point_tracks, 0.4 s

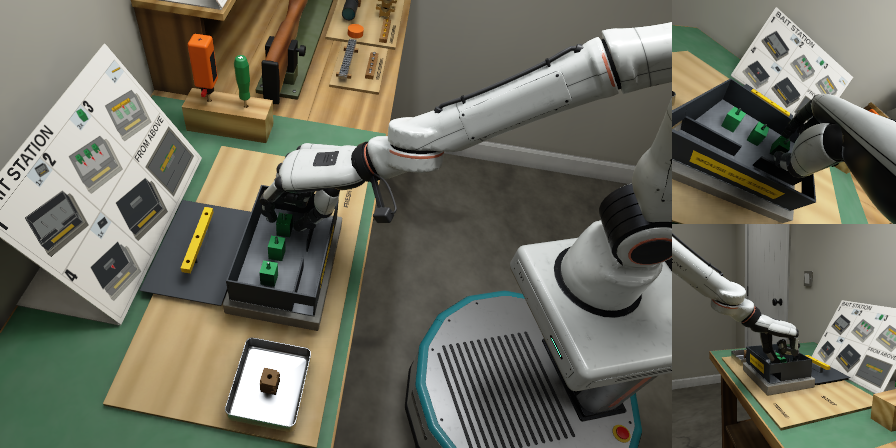R -80 -4 988, -28 57 77, -94 -34 -10, 10, tips 20 53 176, 22 106 178, 9 63 93, -14 60 81, -32 58 74. Base. Camera 852, 6 -62 -78
0: (307.7, 179.6, 0.895)
1: (299.6, 223.5, 0.989)
2: (284.1, 218.0, 0.986)
3: (0.020, 0.053, 0.176)
4: (0.022, 0.106, 0.178)
5: (0.009, 0.063, 0.093)
6: (-0.014, 0.060, 0.081)
7: (-0.032, 0.058, 0.074)
base: (0.000, 0.000, 0.000)

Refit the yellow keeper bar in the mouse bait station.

0: (308.2, 165.0, 0.870)
1: (304.1, 213.0, 0.964)
2: (279.7, 204.2, 0.960)
3: (0.022, 0.033, 0.177)
4: (0.022, 0.100, 0.178)
5: (0.009, 0.062, 0.102)
6: (-0.014, 0.058, 0.089)
7: (-0.030, 0.056, 0.080)
